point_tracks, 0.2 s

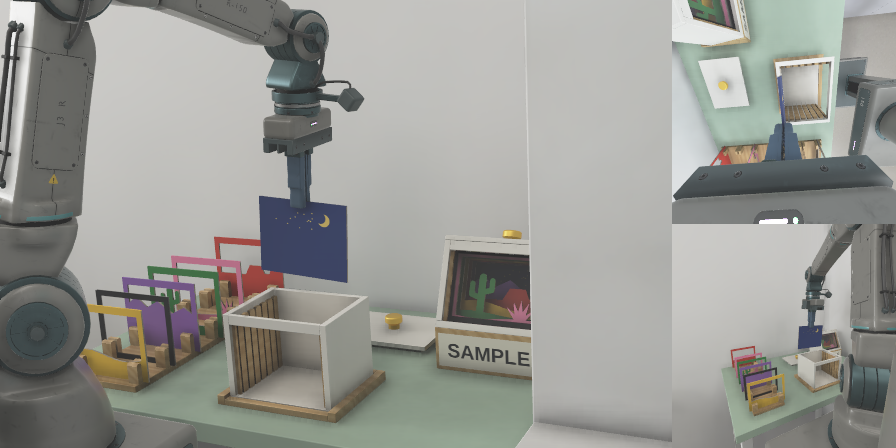R -50 -36 1413, 2 96 27, -47 24 -85, 2. Base. Camera 1420, -7 -97 -23
0: (296.8, 111.8, 1.381)
1: (303.0, 195.5, 1.422)
2: (295.3, 198.9, 1.404)
base: (0.000, 0.000, 0.000)

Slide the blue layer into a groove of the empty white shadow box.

0: (301.1, 112.9, 1.366)
1: (307.0, 197.6, 1.406)
2: (299.8, 200.9, 1.389)
